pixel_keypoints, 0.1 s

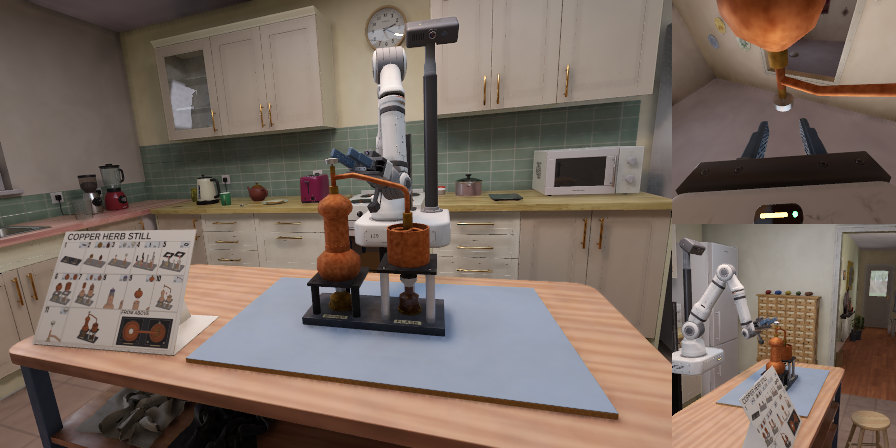R 19 -164 800, -67 -26 -69, 69 11 -72, 44. Base. Camera 402, -7 -98 -20

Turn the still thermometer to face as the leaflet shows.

R541419513502392516523391511 B500500500
